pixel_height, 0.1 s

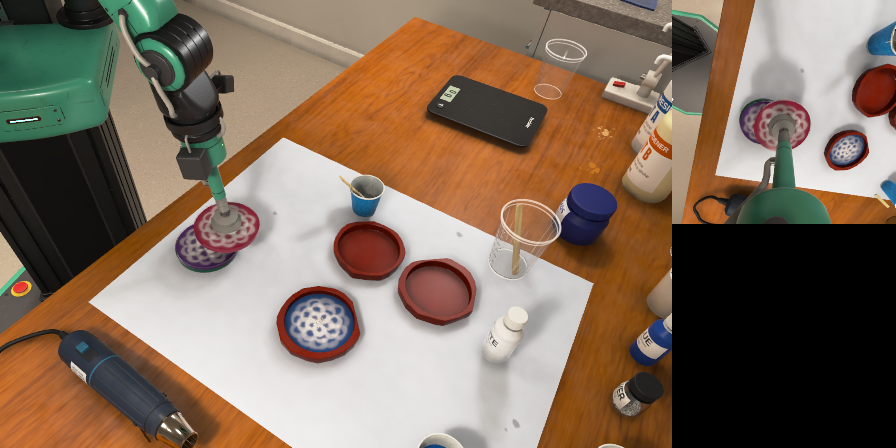R -126 563 489, 12 99 -4, 98 -13 -14, 0. Camera 615, 4 75 66, 100 -6 0

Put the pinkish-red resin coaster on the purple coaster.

R216227046500502501500
